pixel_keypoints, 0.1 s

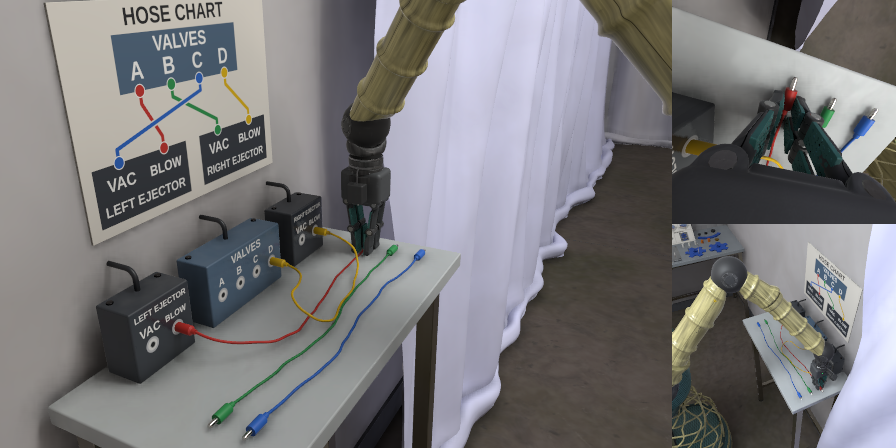R 57 34 1133, 2 92 38, 88 17 -44, 12. Camera 1384, -2 -92 -38

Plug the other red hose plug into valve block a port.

R529433498524519496533522501
